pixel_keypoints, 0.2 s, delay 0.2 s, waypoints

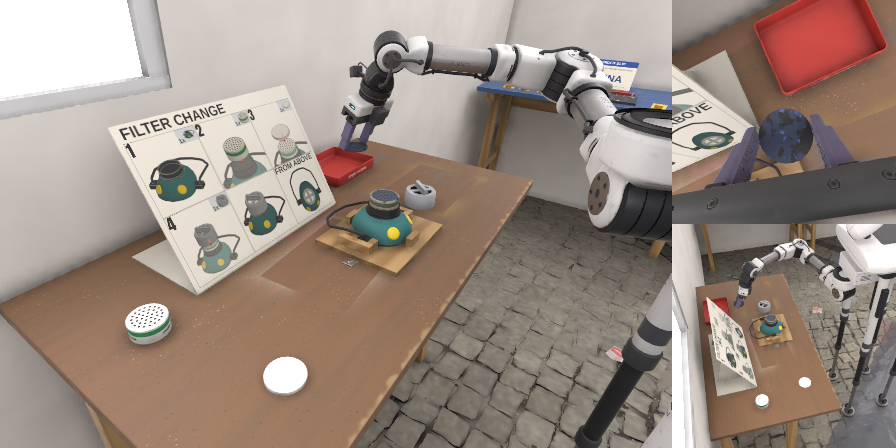R 44 -198 957, -29 65 70, 72 -33 61, 58. Base. Camera 1280, 2 -86 -51

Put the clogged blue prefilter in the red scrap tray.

R504297627482358628502352612 B499500500
